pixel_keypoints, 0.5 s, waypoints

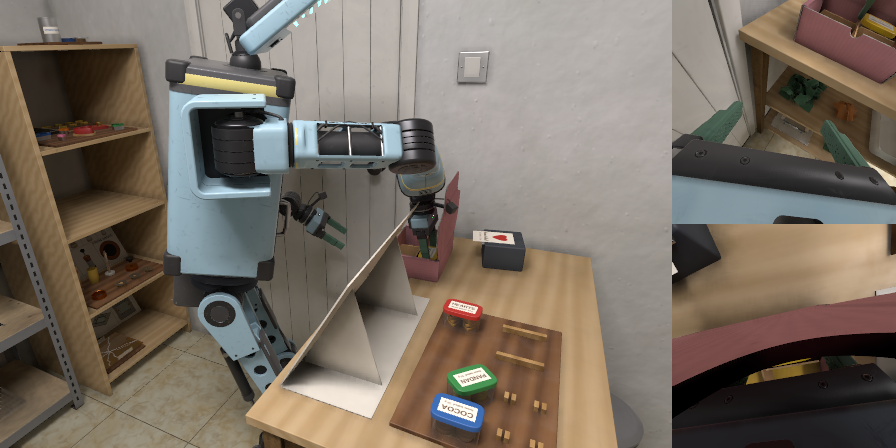R 270 78 1226, 22 93 31, -41 37 -83, 81. L 19 45 1438, 83 54 14, -10 39 -92, 110. Base. Camera 1418, -3 -92 -39

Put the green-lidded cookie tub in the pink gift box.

R586473495597519500587545490 L475490500503531500506507500 B500500500
